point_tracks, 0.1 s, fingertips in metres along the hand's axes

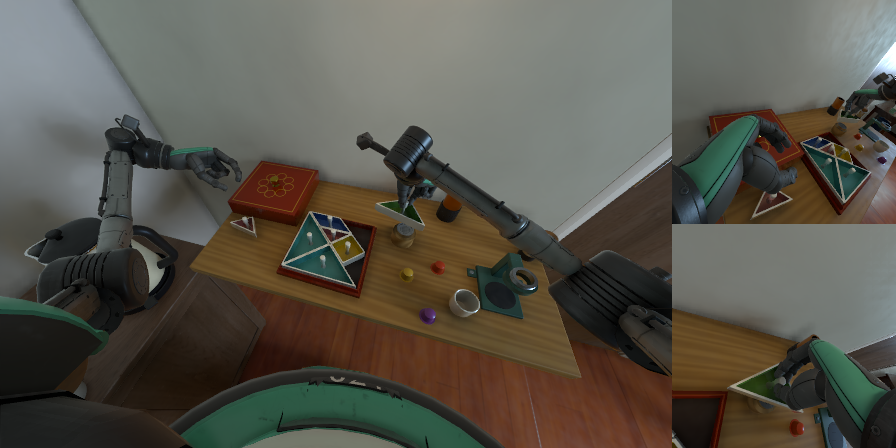R 177 -57 571, 0 65 76, 68 -56 48, 6, tips 15 37 124, 23 57 125, 6 58 125, -10 43 56, -22 42 51. L -272 -110 573, 71 69 17, -52 66 -54, 30, tips 15 -24 124, 23 -69 125, 7 -69 126, -10 -41 66, -21 -39 59. Base. Head 8 48. Camera 543, -1 -64 -77
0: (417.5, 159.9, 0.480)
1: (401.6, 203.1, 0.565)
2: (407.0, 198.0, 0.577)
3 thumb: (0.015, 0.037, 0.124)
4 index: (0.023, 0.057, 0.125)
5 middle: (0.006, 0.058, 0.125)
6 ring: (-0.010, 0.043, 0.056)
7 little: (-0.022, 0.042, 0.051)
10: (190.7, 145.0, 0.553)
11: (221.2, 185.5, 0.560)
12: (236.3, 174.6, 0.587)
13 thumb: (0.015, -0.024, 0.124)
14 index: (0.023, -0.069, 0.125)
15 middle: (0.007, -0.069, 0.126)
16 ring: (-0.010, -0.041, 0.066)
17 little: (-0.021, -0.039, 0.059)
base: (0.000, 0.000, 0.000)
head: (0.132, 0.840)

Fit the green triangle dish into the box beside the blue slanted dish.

0: (401.5, 164.4, 0.485)
1: (388.2, 205.7, 0.572)
2: (393.5, 202.4, 0.580)
3 thumb: (0.015, 0.047, 0.120)
4 index: (0.022, 0.051, 0.123)
5 middle: (0.006, 0.053, 0.123)
6 ring: (-0.011, 0.043, 0.056)
7 little: (-0.021, 0.041, 0.052)
10: (190.6, 145.1, 0.553)
11: (221.1, 185.7, 0.560)
12: (236.2, 174.7, 0.587)
13 thumb: (0.015, -0.025, 0.124)
16 ring: (-0.010, -0.041, 0.065)
